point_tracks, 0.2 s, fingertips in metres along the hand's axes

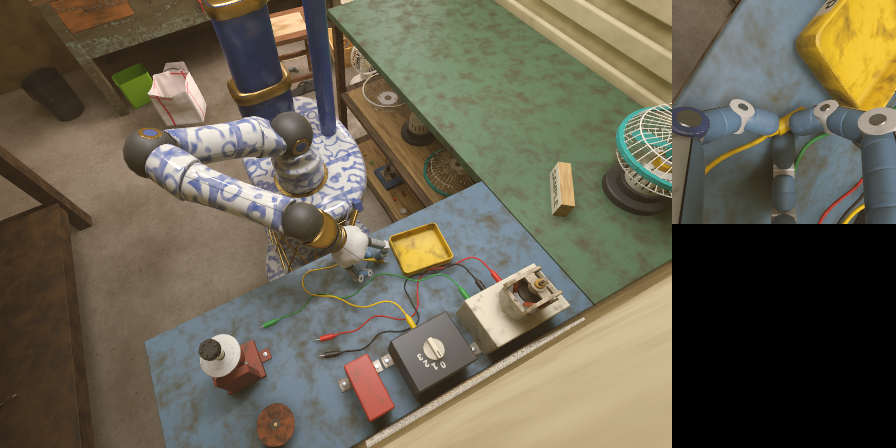R 90 83 834, 61 35 72, 50 54 -68, 10, tips 0 -13 133, 11 7 133, -12 7 133. Base. Camera 775, -7 -50 -86
0: (343.4, 242.9, 0.748)
1: (370.0, 254.7, 0.844)
2: (377.3, 262.5, 0.824)
3 thumb: (0.000, -0.013, 0.133)
4 index: (0.011, 0.007, 0.133)
5 middle: (-0.012, 0.007, 0.133)
base: (0.000, 0.000, 0.000)

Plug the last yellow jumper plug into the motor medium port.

0: (343.5, 243.2, 0.749)
1: (370.5, 255.6, 0.844)
2: (376.8, 262.2, 0.826)
3 thumb: (0.000, -0.012, 0.132)
4 index: (0.008, 0.004, 0.131)
5 middle: (-0.009, 0.006, 0.131)
